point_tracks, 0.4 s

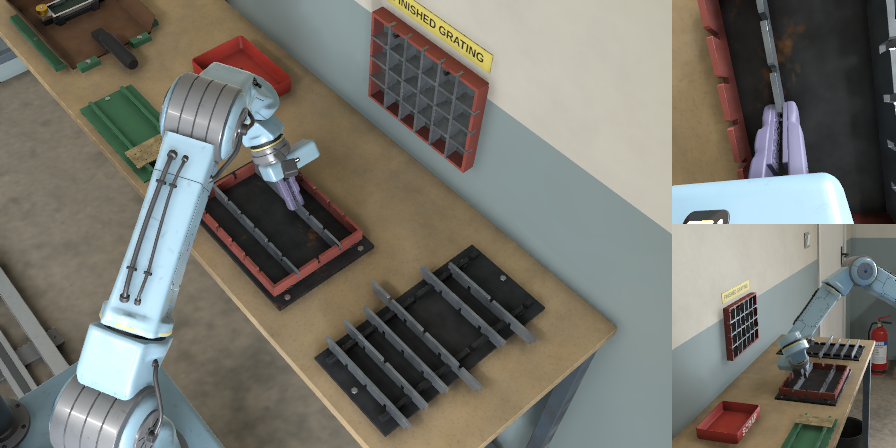R -76 -40 1454, 37 86 35, -77 49 -40, 5. Base. Camera 1145, 0 -62 -78
0: (265.5, 140.2, 1.411)
1: (297.8, 197.2, 1.459)
2: (286.8, 203.9, 1.449)
base: (0.000, 0.000, 0.000)

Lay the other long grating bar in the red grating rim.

0: (265.5, 141.3, 1.413)
1: (296.8, 198.8, 1.459)
2: (287.9, 204.2, 1.451)
